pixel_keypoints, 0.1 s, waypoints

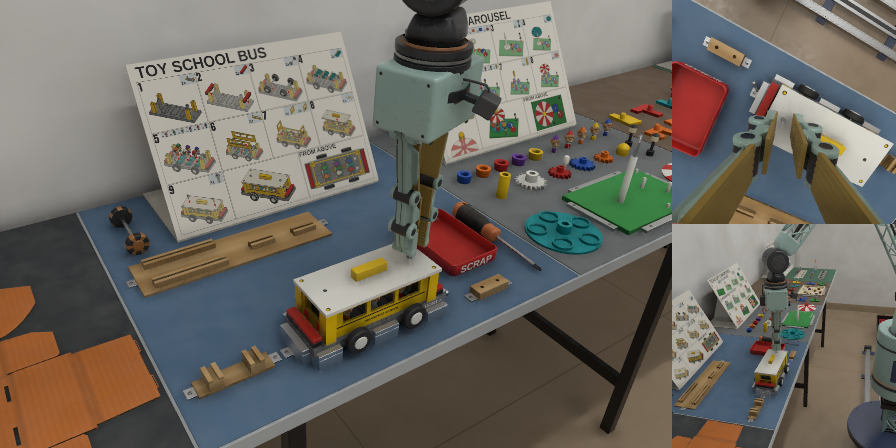R 104 13 824, -3 85 53, -61 40 -68, 20. Base. Camera 579, 2 -84 -54

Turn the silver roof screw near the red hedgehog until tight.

R582398501582505502567524502 B500500500
